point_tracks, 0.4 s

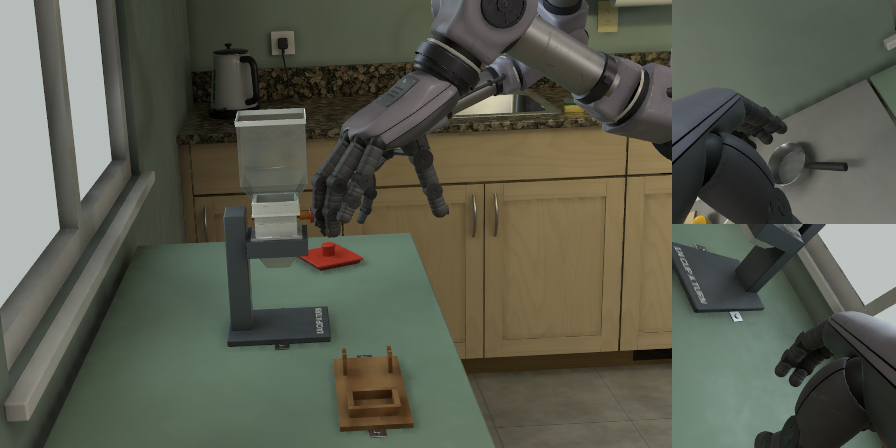R 20 -10 1974, -14 92 36, -83 8 -55, 52, tips 15 13 124, 24 80 125, 5 81 125, -11 40 66, -27 38 59. L 45 -12 1011, 4 96 28, 96 -11 26, 96, tips 15 12 123, 26 -105 124, 5 -106 125, -16 -106 122, -40 -102 103. Base. Camera 660, -4 -96 -28
0: (355.1, 157.8, 1.931)
1: (361.3, 216.2, 1.993)
2: (329.7, 219.3, 1.954)
3: (0.015, 0.013, 0.124)
4: (0.024, 0.080, 0.125)
5: (0.005, 0.081, 0.125)
6: (-0.011, 0.040, 0.066)
7: (-0.027, 0.038, 0.059)
10: (378.8, 87.8, 0.978)
11: (437.5, 204.7, 1.027)
12: (324.3, 217.7, 0.996)
13: (0.015, 0.012, 0.123)
14: (0.026, -0.105, 0.124)
15: (0.005, -0.106, 0.125)
16: (-0.016, -0.106, 0.122)
17: (-0.040, -0.102, 0.103)
base: (0.000, 0.000, 0.000)

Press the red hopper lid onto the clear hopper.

0: (338.6, 157.3, 1.993)
1: (354.6, 215.3, 2.043)
2: (319.2, 217.9, 2.023)
3: (0.015, 0.014, 0.124)
6: (-0.012, 0.040, 0.065)
10: (378.9, 87.8, 0.978)
11: (437.6, 204.7, 1.027)
12: (324.3, 217.7, 0.996)
